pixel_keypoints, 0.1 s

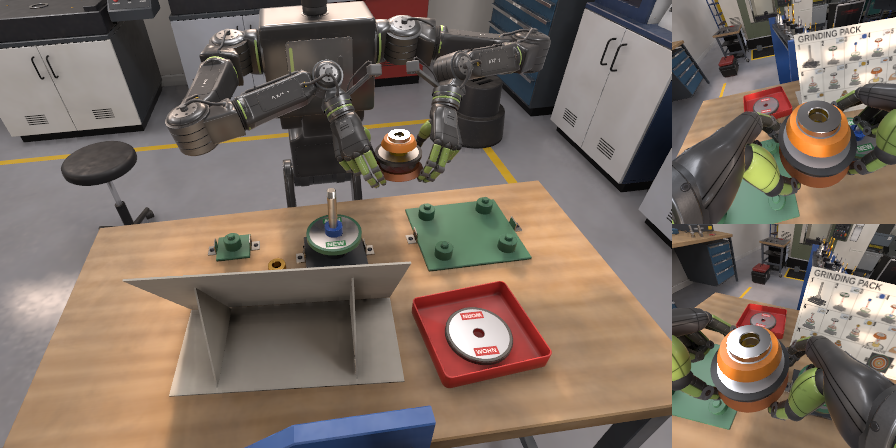R 90 -118 946, 50 64 58, 0 67 -75, 64, tips 11 7 124, 23 87 125, 6 85 125, -10 40 65, -21 39 58. L 180 -127 952, -43 74 52, -22 -64 73, 64, tips 12 -7 124, 22 -87 125, 6 -85 126, -9 -40 64, -21 -40 58. Base. Camera 723, -4 -75 -66

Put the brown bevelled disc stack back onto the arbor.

R499348471526398471528429475t505502501i501499500m500500500r500500500l499500501 L596335470560393471572422474t503499500i502503500m500499500r500500500l500500500 B500500500
